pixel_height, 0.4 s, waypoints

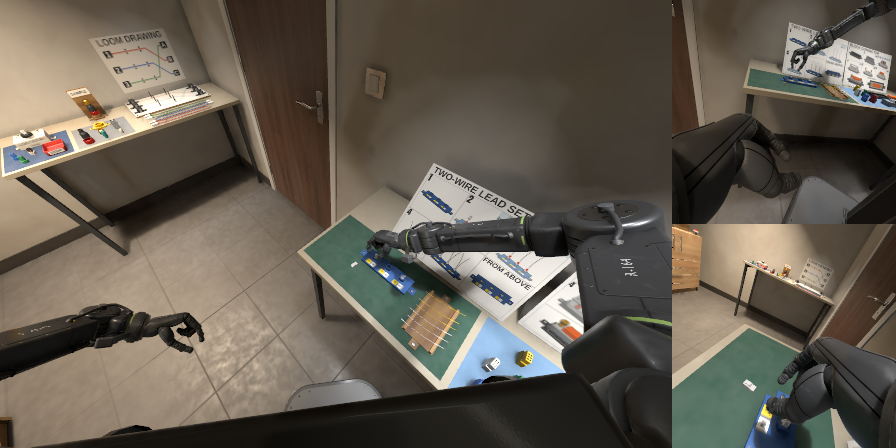R 120 616 383, -34 93 -10, -65 -16 74, 10, tips 13 23 104, 13 55 105, 5 37 62, -8 34 56, -18 33 50. L -352 621 124, 63 59 -51, -60 -5 -80, 8, tips 13 -24 105, 13 -54 105, 5 -37 62, -8 -34 55, -18 -33 50. Base. Camera 695, 0 77 63, 100 0 0

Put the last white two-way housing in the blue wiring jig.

R361254044476508506501t500500500i500500500m500500500r500500500l501500500 L194342074500500500501t501500500i500500500m500500499r500500500l500500500 B500500500
